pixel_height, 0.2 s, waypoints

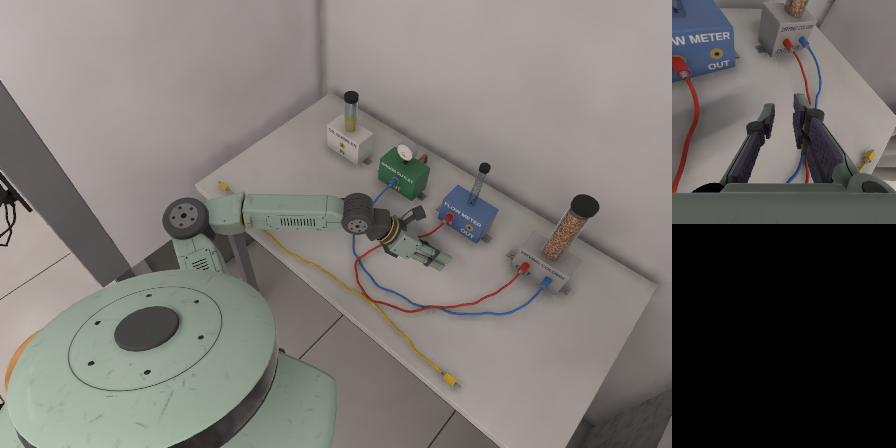R 246 920 581, 80 59 -7, 16 -33 -93, 24. Base. Camera 1026, 0 80 59, 100 0 0

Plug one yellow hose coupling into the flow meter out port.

R437270105500527501500 B500500500
